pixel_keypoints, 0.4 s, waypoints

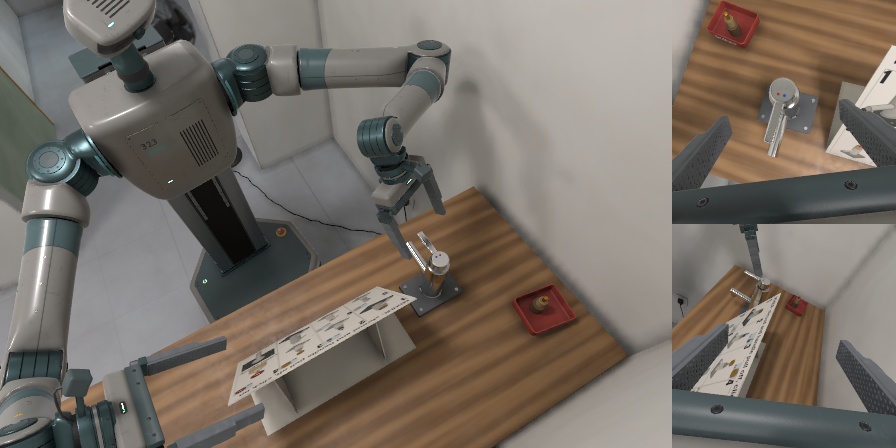R -151 230 615, 81 -16 57, 56 49 -67, 128. L 194 16 910, 44 69 58, -62 70 -36, 128. Base. Camera 1078, -8 -51 -86

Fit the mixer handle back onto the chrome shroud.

R315776500381677500420786500 L555430491554528491593456494 B500500500
